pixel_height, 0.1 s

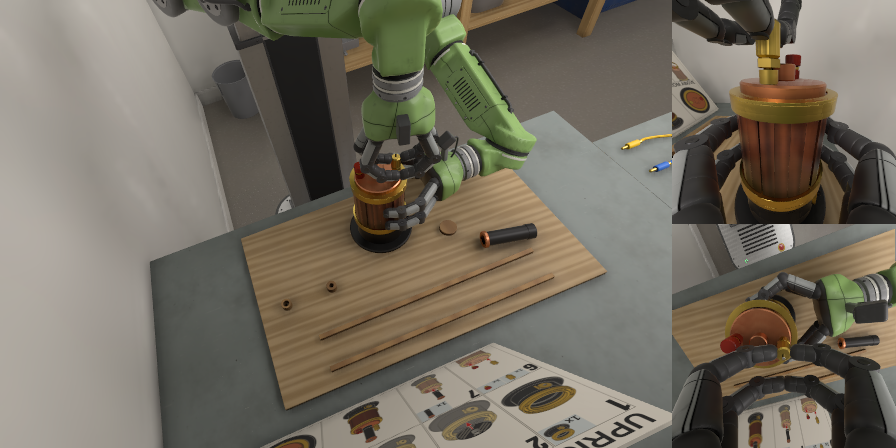R 38 435 398, 0 100 0, 100 0 7, 10, tips 19 -13 131, 18 13 130, -18 6 129, -18 -6 129. L 9 520 419, -94 4 -34, -34 0 94, 79, tips 18 45 146, 18 -50 147, -18 -50 146, -18 45 146. Base. Camera 620, -11 81 57, 99 13 0

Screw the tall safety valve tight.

R391170185500561500490t500504498i500495497m500496497r500504498 L378196100500500500485t500469493i500548489m500549489r500453486 B500500500
